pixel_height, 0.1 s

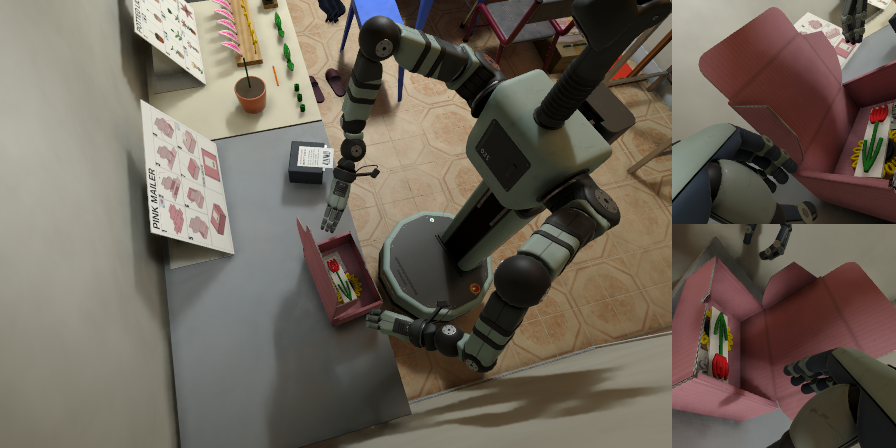R 37 1028 484, -22 95 -22, -20 -27 -94, 81, tips 13 -10 103, 18 89 104, 3 89 105, -11 90 102. L 154 1026 194, -31 92 23, 91 36 -21, 27, tips 12 -19 104, 18 -59 105, 4 -59 105, -11 -60 102. Base. Camera 1161, 4 91 41, 100 -4 0

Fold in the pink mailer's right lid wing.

R331211139494514489500t500500501i500499500m500500500r500500500 L378315130488512504499t500500500i500500500m500500500r500500500 B500500500
